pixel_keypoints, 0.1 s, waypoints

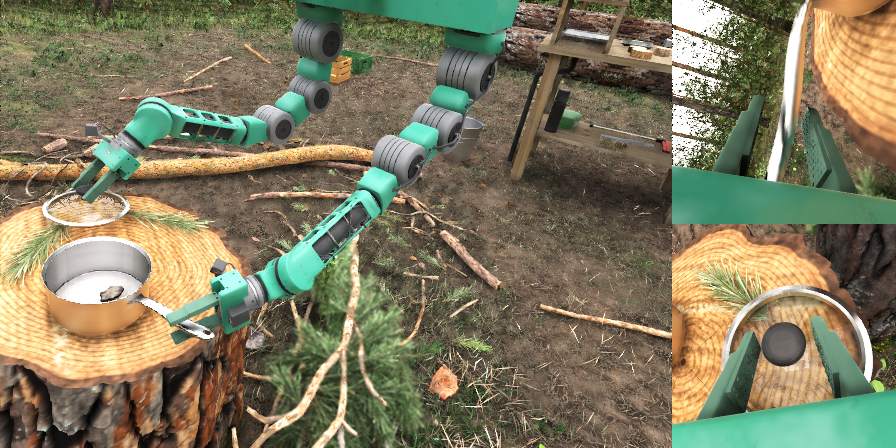R -588 -70 999, -62 76 -17, -71 -46 53, 54. L -284 183 743, -79 34 -51, -8 77 63, 40. Camera 1252, 7 -83 -55

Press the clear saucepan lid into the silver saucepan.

R283397500251461507244448494 L399614499337664487334649514
